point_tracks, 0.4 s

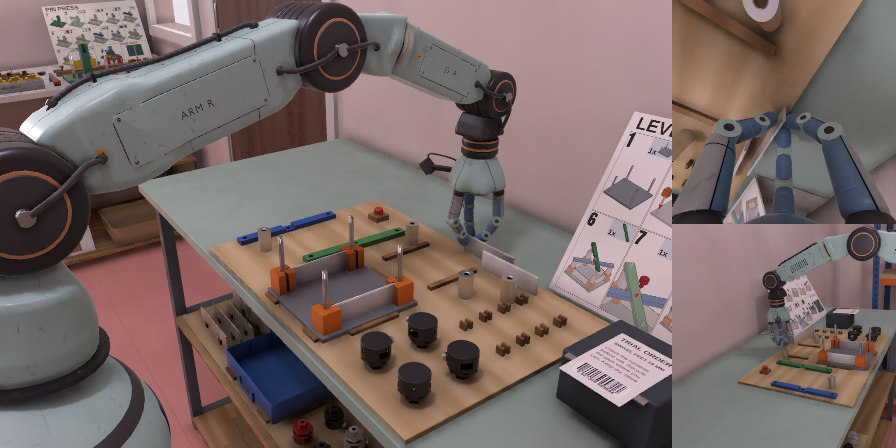R 239 20 1065, 1 91 41, 85 -23 47, 9, tips 0 -17 147, 9 5 147, -9 5 147. Base. Camera 517, -3 -91 -42
0: (476.8, 169.7, 1.015)
1: (465.0, 236.3, 1.058)
2: (477.2, 232.5, 1.071)
3: (0.000, -0.017, 0.147)
4: (0.009, 0.005, 0.147)
5: (-0.009, 0.005, 0.147)
base: (0.000, 0.000, 0.000)

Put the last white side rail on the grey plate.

0: (486.1, 175.2, 0.995)
1: (473.3, 243.1, 1.038)
2: (488.2, 237.9, 1.054)
3: (0.000, -0.015, 0.147)
4: (0.013, 0.008, 0.147)
5: (-0.013, 0.008, 0.147)
